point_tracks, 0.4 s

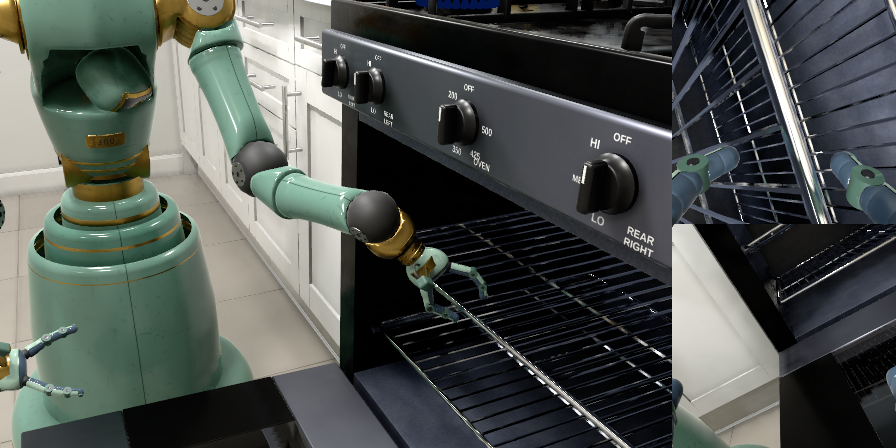R -352 183 870, 92 -8 38, 32 74 -60, 83, tips 0 -50 96, 0 49 97. L 172 106 850, 73 66 17, -67 64 38, 39, tips 0 25 96, 0 -24 96. Camera 691, 1 -92 -40
0: (-29.4, 374.9, 0.823)
1: (69.5, 327.3, 0.900)
2: (75.2, 393.8, 0.839)
3: (0.000, -0.050, 0.096)
4: (0.000, 0.049, 0.097)
10: (401.5, 243.2, 0.829)
11: (450.1, 316.7, 0.861)
12: (483.5, 290.3, 0.839)
13: (0.000, 0.025, 0.096)
14: (0.000, -0.024, 0.096)

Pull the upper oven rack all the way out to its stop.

0: (-29.4, 375.0, 0.823)
1: (69.5, 327.4, 0.900)
2: (75.2, 393.8, 0.839)
10: (404.7, 242.8, 0.831)
11: (456.3, 313.6, 0.860)
12: (483.2, 292.4, 0.842)
13: (0.000, 0.018, 0.096)
14: (0.000, -0.019, 0.096)
